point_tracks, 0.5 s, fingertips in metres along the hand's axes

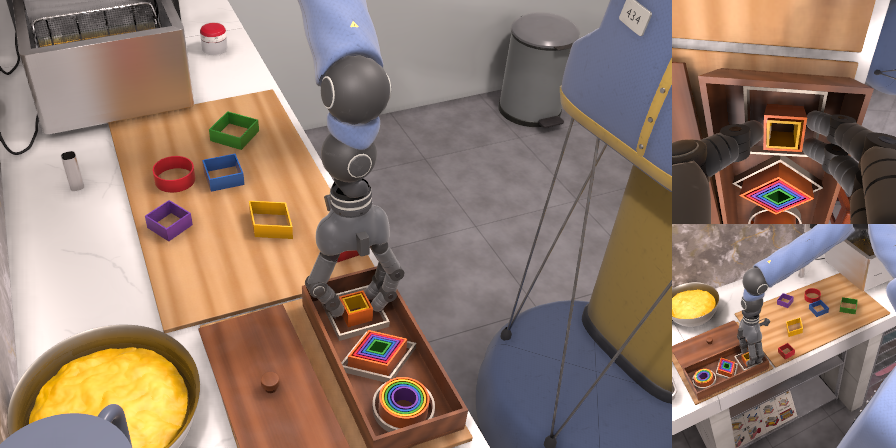R 31 119 1226, 5 82 58, 93 -24 26, 41, tips 0 -32 177, 15 31 178, -15 31 178. Base. Camera 958, 0 -75 -67
0: (351.8, 237.0, 1.157)
1: (336.5, 303.8, 1.218)
2: (372.5, 293.4, 1.234)
3 thumb: (0.000, -0.032, 0.177)
4 index: (0.015, 0.031, 0.178)
5 middle: (-0.015, 0.031, 0.178)
base: (0.000, 0.000, 0.000)

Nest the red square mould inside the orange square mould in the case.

0: (351.7, 231.6, 1.150)
1: (330.5, 300.7, 1.209)
2: (378.2, 287.0, 1.230)
3 thumb: (0.000, -0.042, 0.177)
4 index: (0.015, 0.041, 0.178)
5 middle: (-0.015, 0.041, 0.178)
